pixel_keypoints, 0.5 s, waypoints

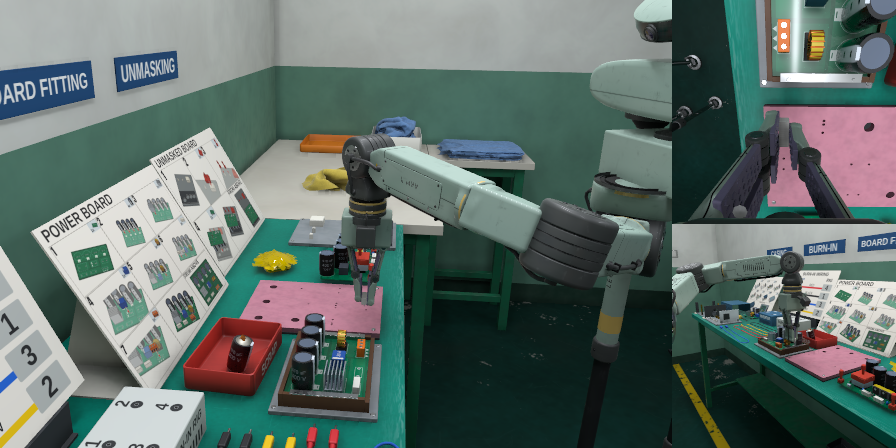R 51 120 1059, -1 95 32, -99 -5 9, 9. Base. Camera 543, 1 -95 -32

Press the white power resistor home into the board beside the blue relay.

R526542362530649367518649366 B500500500
